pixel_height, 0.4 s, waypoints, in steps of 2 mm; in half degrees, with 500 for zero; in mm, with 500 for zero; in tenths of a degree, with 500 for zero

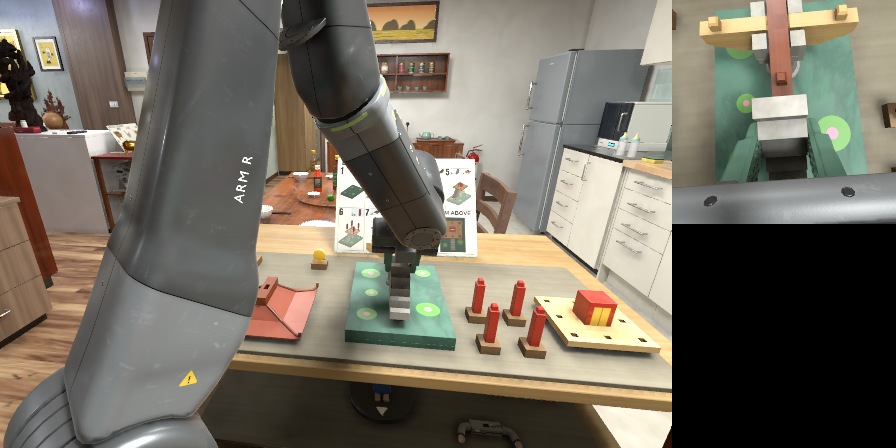R 124 303 597, 6 85 52, 99 0 -12, 36. Base. Camera 1299, 0 34 94, 100 0 0

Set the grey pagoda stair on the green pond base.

R399268493499500499464 B500500500
